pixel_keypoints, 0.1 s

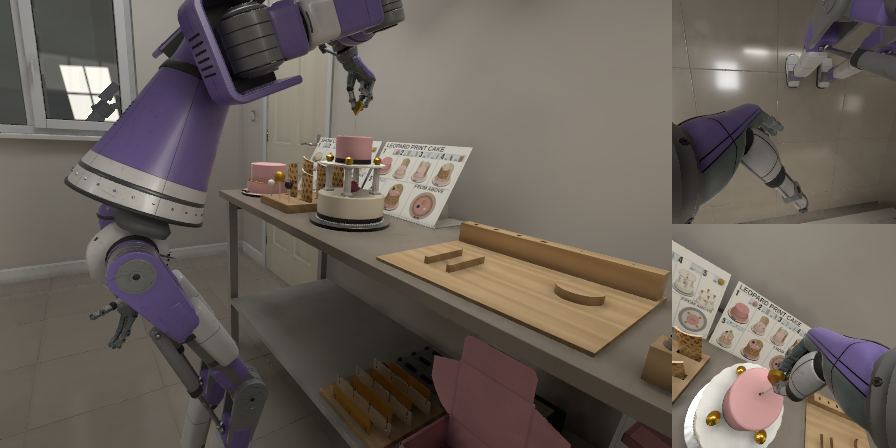R 68 -369 1125, -9 97 22, 88 -3 48, 4, tips 15 35 125, 24 53 126, 6 55 126, -10 43 56. L -619 288 973, -25 59 -77, -20 -81 -55, 96, tips 15 12 123, 21 -106 124, 4 -106 125, -13 -107 122. Base. Camera 1079, 6 -97 -24

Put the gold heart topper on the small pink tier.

R524264501518324503523324499t502513496i498493497m500495498r500500500 L301608500260636500283677500 B500500500
